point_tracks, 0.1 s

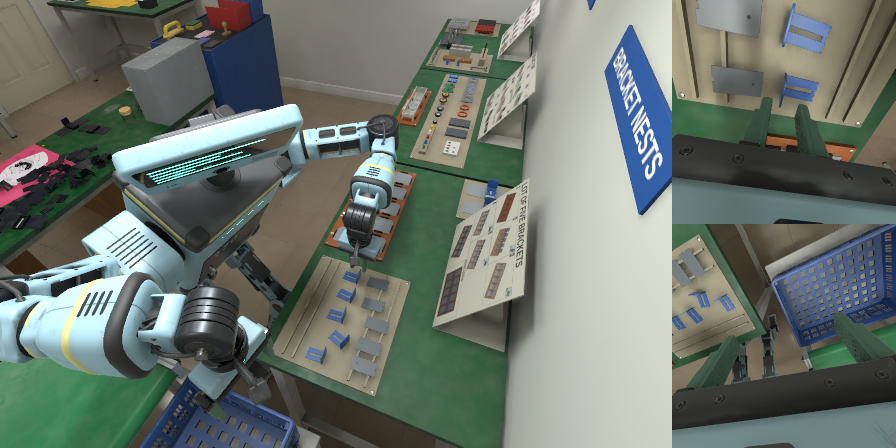R -155 267 595, 3 68 73, -54 63 -56, 110. L 69 126 1055, 3 68 73, -91 -29 31, 28. Base. Camera 923, -3 -68 -73
0: (226.0, 350.3, 0.508)
1: (268.7, 348.0, 0.632)
2: (216.4, 415.2, 0.559)
10: (358.7, 239.0, 0.967)
11: (350.6, 262.0, 1.062)
12: (365.3, 267.1, 1.047)
base: (0.000, 0.000, 0.000)

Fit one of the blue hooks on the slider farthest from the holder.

0: (226.0, 349.9, 0.508)
1: (268.7, 347.6, 0.632)
2: (216.5, 414.8, 0.559)
10: (358.7, 242.3, 0.966)
11: (350.7, 265.3, 1.061)
12: (365.3, 270.5, 1.046)
